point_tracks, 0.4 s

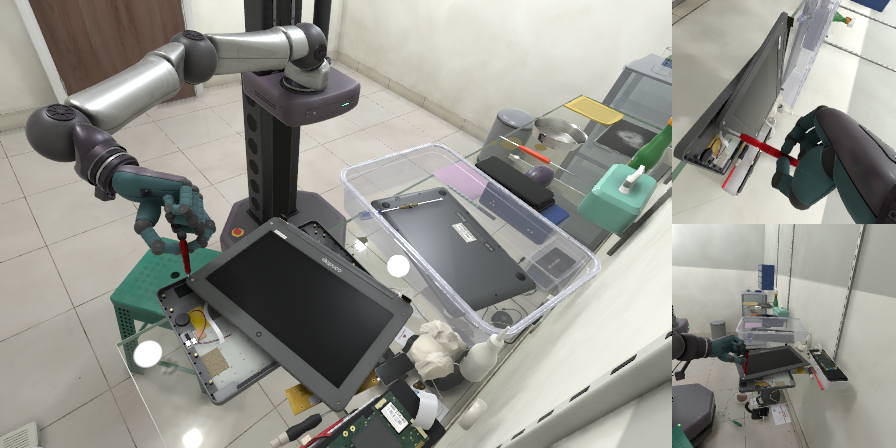R -205 41 499, 37 88 -30, 87 -21 44, 0, tips 18 37 106, 19 56 109, 6 45 63, -10 43 56, -22 42 51. Camera 503, 12 -71 -70
0: (165.4, 179.0, 0.535)
1: (177.4, 254.9, 0.494)
2: (192.8, 251.3, 0.503)
3: (0.018, 0.037, 0.106)
4: (0.019, 0.056, 0.109)
5: (0.006, 0.045, 0.063)
6: (-0.010, 0.043, 0.056)
7: (-0.022, 0.042, 0.051)

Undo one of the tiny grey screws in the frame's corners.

0: (187.7, 173.2, 0.541)
1: (172.3, 249.7, 0.491)
2: (188.2, 249.7, 0.495)
3: (0.018, 0.046, 0.102)
4: (0.022, 0.041, 0.097)
6: (-0.011, 0.044, 0.056)
7: (-0.022, 0.042, 0.052)
